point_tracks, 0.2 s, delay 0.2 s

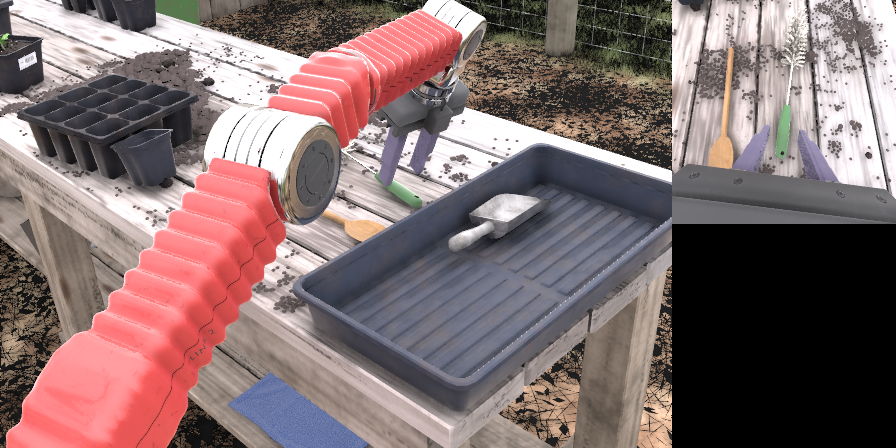R 105 -86 1288, -17 63 76, 82 -33 46, 52. Camera 1543, -7 -86 -51
0: (419.6, 113.8, 1.196)
1: (382.9, 175.8, 1.271)
2: (418.4, 162.0, 1.304)

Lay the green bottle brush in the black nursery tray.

0: (417.6, 132.1, 1.217)
1: (381.5, 192.2, 1.291)
2: (416.3, 178.1, 1.325)
